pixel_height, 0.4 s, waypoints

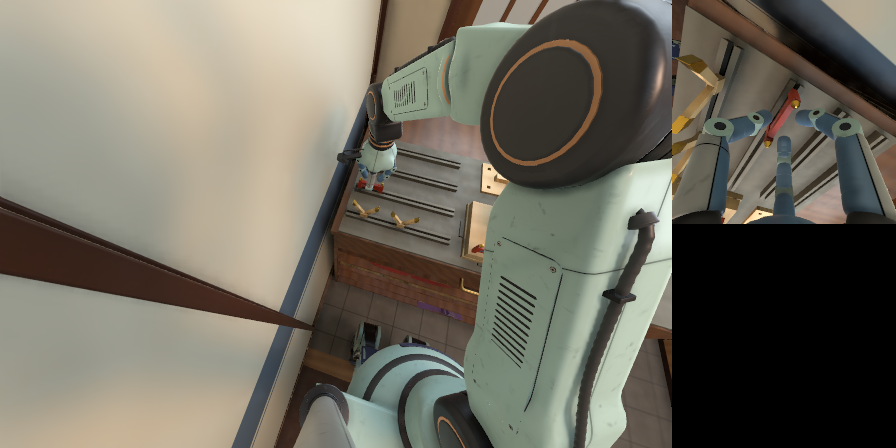R 103 574 402, 0 100 0, 30 0 95, 31, tips 0 -24 147, 20 12 146, -20 12 146. Base. Camera 641, 0 91 42, 100 0 0

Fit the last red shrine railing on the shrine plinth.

R371181056500500501499t500500500i499500500m500500500 B500500500
